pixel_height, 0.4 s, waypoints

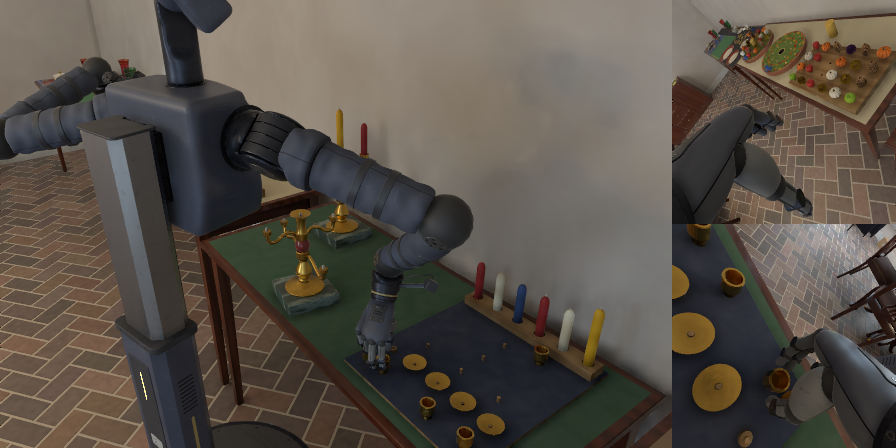R 89 835 977, 8 99 15, -43 17 -89, 41, tips 15 19 124, 24 74 126, 6 75 125, -10 41 66, -21 39 59. L -642 465 1567, 0 100 0, 19 0 -98, 96, tips 15 12 123, 21 -106 124, 4 -106 125, -13 -107 122, -28 -104 102. Camera 889, -1 45 89, 100 3 0

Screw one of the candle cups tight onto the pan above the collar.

R383359041500500500487t500505500i500490500m500493500r500500500l500500500 L123130423
